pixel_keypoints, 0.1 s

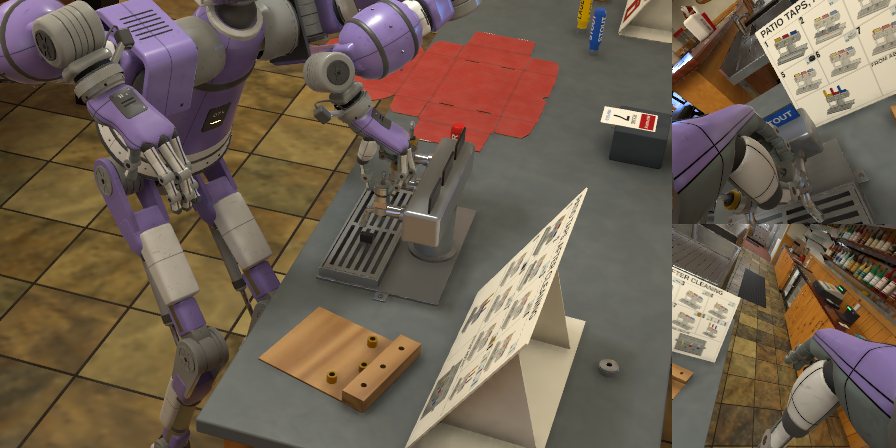R -229 -51 1459, 9 84 53, 76 28 -58, 96, tips 15 -12 123, 21 106 124, 4 106 125, -13 107 122. L 82 -68 1929, -4 83 55, -99 -11 10, 23, tips 15 -26 124, 24 -63 126, 6 -65 125, -10 -42 56. Base. Camera 1212, 4 -83 -56

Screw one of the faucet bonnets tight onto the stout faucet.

R308316500 L552351500540437503553446498t503474491i498512496m500511496r500500500 B500500500
